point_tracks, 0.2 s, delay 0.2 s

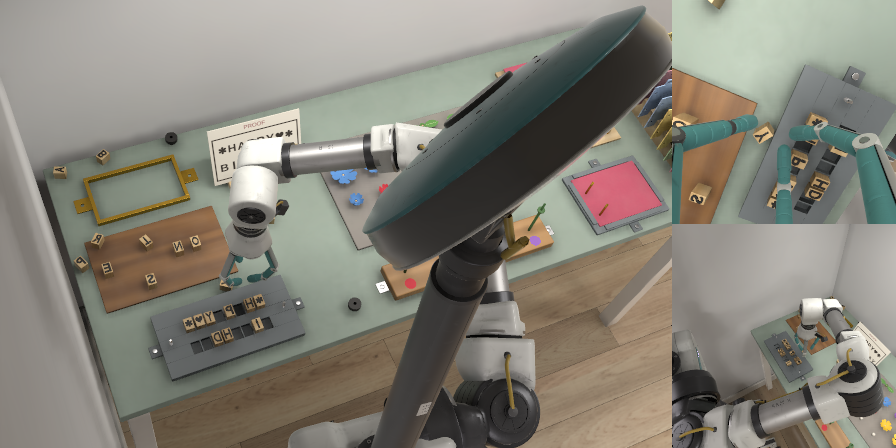R -178 100 1663, -14 49 86, 28 85 -45, 30, tips 0 -38 200, 11 7 199, -11 7 200. Base. Camera 1572, 11 -50 -86
0: (246.5, 245.4, 1.560)
1: (240.1, 263.5, 1.674)
2: (246.0, 286.1, 1.652)
3: (0.000, -0.038, 0.200)
4: (0.011, 0.007, 0.199)
5: (-0.011, 0.007, 0.200)
base: (0.000, 0.000, 0.000)

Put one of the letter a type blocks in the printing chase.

0: (266.4, 193.3, 1.624)
1: (261.6, 214.5, 1.739)
2: (264.4, 236.0, 1.715)
4: (0.011, 0.006, 0.199)
5: (-0.011, 0.006, 0.200)
